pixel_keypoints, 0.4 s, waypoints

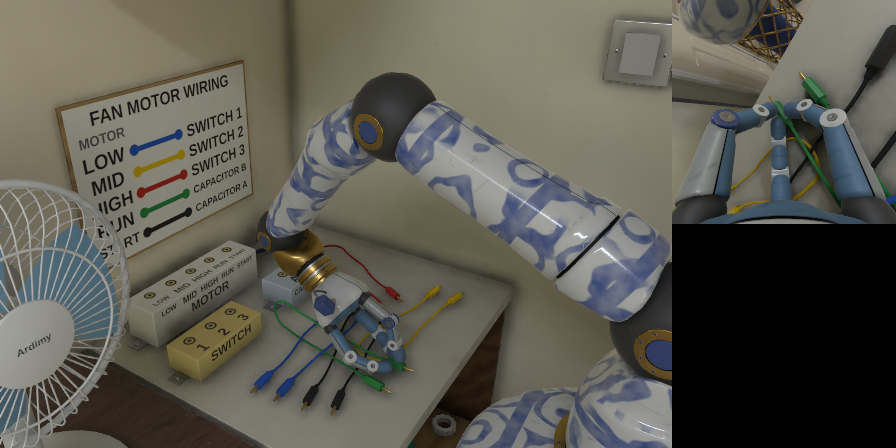R 78 197 871, 65 75 -17, -52 59 61, 10, tips 0 -17 146, 12 1 144, -10 -3 142. Base. Camera 586, 0 -89 -45

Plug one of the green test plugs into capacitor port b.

R501552483560640484549653481t500500500i479495488m522498486 B500500500
